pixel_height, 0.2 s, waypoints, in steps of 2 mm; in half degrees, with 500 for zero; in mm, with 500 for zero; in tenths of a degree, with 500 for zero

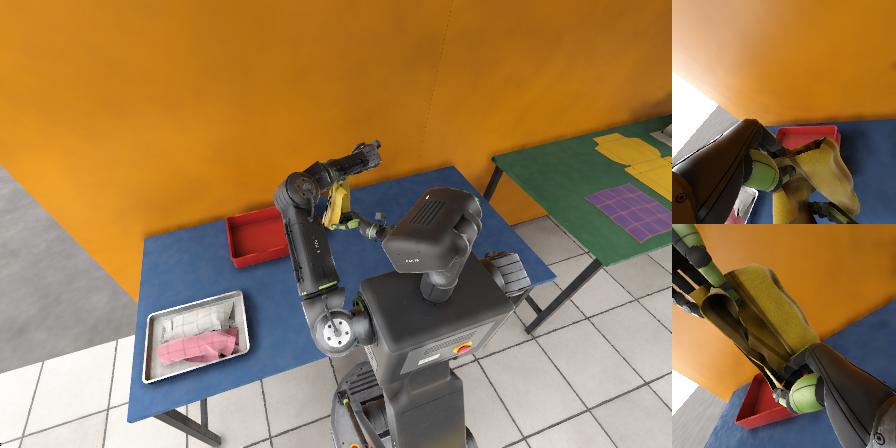R -20 893 803, -98 19 -7, -7 1 100, 2, tips 15 38 125, 21 57 125, 4 53 126, -13 53 122, -28 58 109. L -23 746 860, -15 98 9, 84 18 -51, 0, tips 16 -36 124, 22 -49 125, 6 -47 126, -12 -47 122, -28 -49 109. Base. Camera 1909, -1 74 67, 100 2 0

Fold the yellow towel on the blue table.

R333223508500500500498t500505500i500495500m500494500r501494500l500496500 L332183581t503465482i496521489m499510494r500500500l500500500 B500500500
